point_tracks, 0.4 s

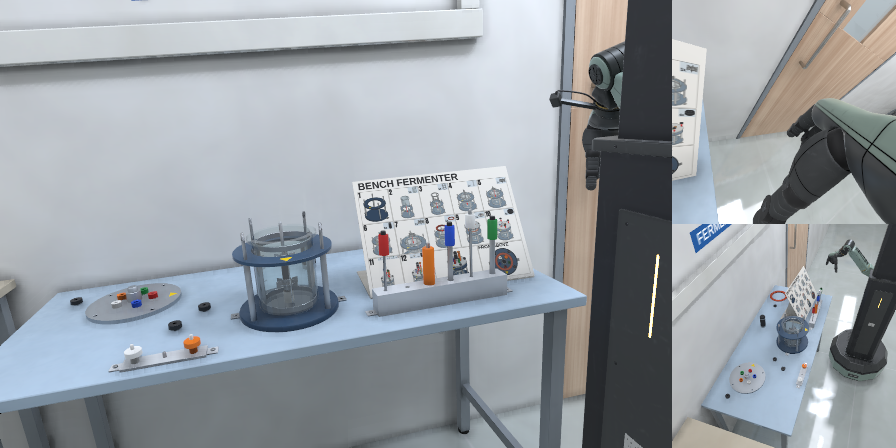R 578 -104 974, 4 96 27, 55 -25 79, 81, tips 19 -13 148, 20 123 149, 8 52 90, -13 48 80. Base. Camera 439, -8 -97 -24
0: (599.7, 121.7, 0.941)
1: (591.0, 180.5, 0.933)
2: (594.8, 173.1, 1.014)
3: (0.019, -0.013, 0.148)
4: (0.020, 0.123, 0.149)
5: (0.008, 0.052, 0.090)
6: (-0.013, 0.048, 0.080)
base: (0.000, 0.000, 0.000)

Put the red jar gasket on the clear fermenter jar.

0: (600.2, 121.7, 0.941)
1: (591.4, 180.5, 0.933)
2: (595.1, 173.1, 1.014)
4: (0.020, 0.125, 0.148)
5: (0.008, 0.052, 0.089)
base: (0.080, 0.007, 0.184)
